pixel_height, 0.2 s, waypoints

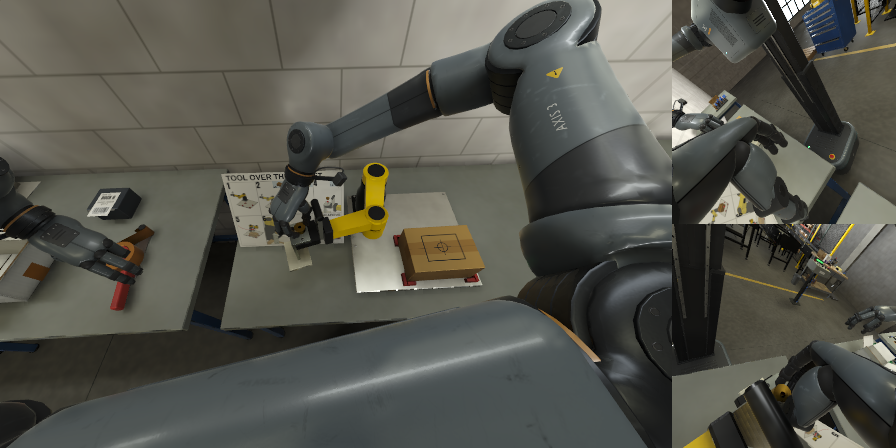R -95 496 299, 11 99 3, -72 11 -69, 21, tips 16 25 124, 25 63 125, 6 62 124, -14 43 57. L -488 472 177, 2 100 -1, -95 2 31, 77, tips 17 0 124, 28 -93 125, 6 -93 125, -13 -41 66. Base. Head -13 58. Camera 825, 0 85 53, 100 0 0

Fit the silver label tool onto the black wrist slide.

R298225329501497499487t500499500i500501500m500501500r500500500 L114268353500500500499t500500500i500499500m500500500r500500499 B500500500
